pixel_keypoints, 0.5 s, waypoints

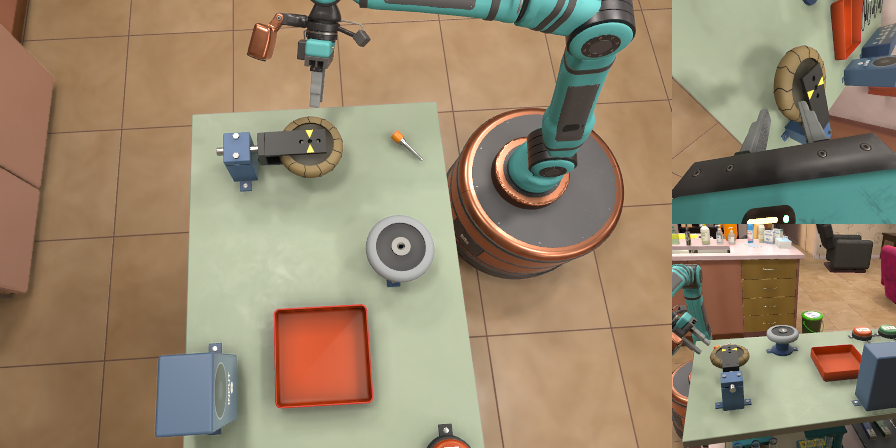R -42 -267 999, -10 88 47, -9 46 -88, 40. Camera 1996, 0 -28 -96

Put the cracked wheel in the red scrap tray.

R483257521
